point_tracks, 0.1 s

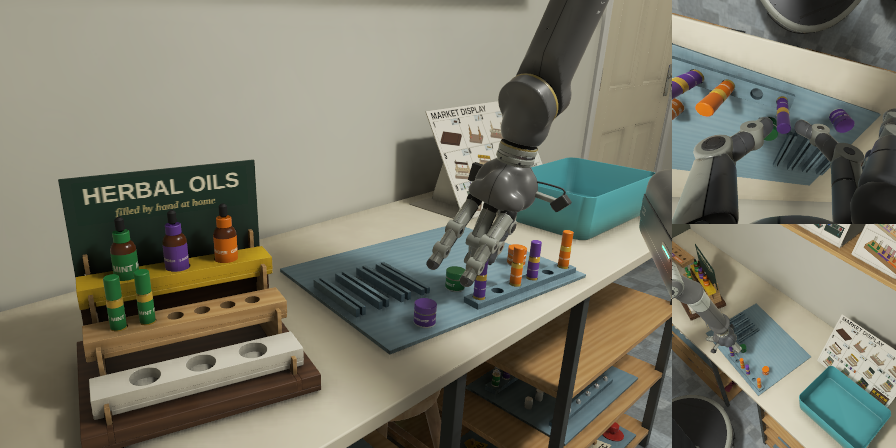R 255 57 947, -17 90 40, -64 21 -74, 29, tips 0 -27 176, 30 125 157, 0 25 178, -30 124 157. Base. Camera 475, 0 -94 -34
0: (502.7, 192.1, 0.899)
1: (488.4, 252.4, 0.965)
2: (475.9, 259.5, 0.929)
3: (0.000, -0.027, 0.176)
4: (0.030, 0.125, 0.157)
5: (0.000, 0.025, 0.178)
6: (-0.030, 0.124, 0.157)
base: (0.000, 0.000, 0.000)

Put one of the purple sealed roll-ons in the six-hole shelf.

0: (503.0, 192.0, 0.898)
1: (488.6, 252.4, 0.964)
2: (476.3, 259.4, 0.929)
3: (0.000, -0.025, 0.176)
5: (0.000, 0.023, 0.178)
6: (-0.030, 0.125, 0.158)
